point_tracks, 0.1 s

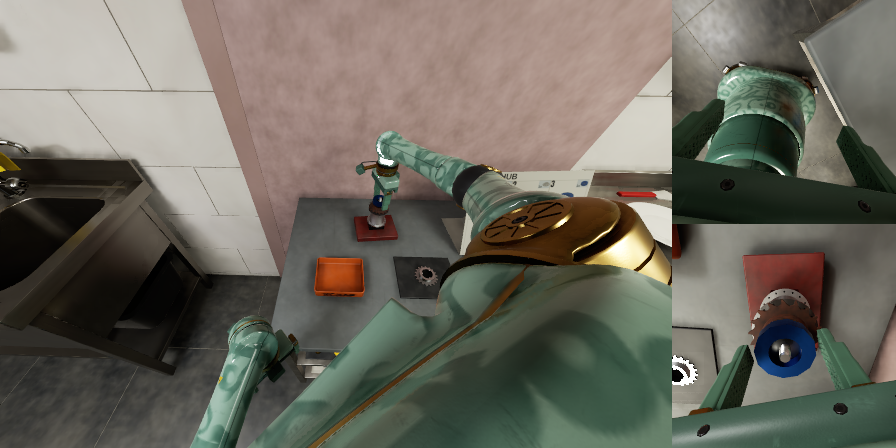R 161 -85 808, 0 69 73, -26 -70 66, 63. L -150 357 559, 0 68 73, 73 -50 47, 110. Base. Camera 696, 0 -68 -73
0: (384.9, 170.9, 0.720)
1: (384.4, 206.9, 0.780)
2: (375.2, 192.2, 0.835)
10: (263.4, 354.0, 0.471)
11: (295.7, 346.5, 0.589)
12: (251.1, 388.4, 0.528)
base: (0.000, 0.000, 0.000)

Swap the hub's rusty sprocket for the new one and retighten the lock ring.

0: (384.9, 170.8, 0.720)
1: (383.8, 206.9, 0.779)
2: (375.6, 192.1, 0.835)
10: (263.4, 354.1, 0.471)
11: (295.8, 346.5, 0.589)
12: (251.1, 388.4, 0.528)
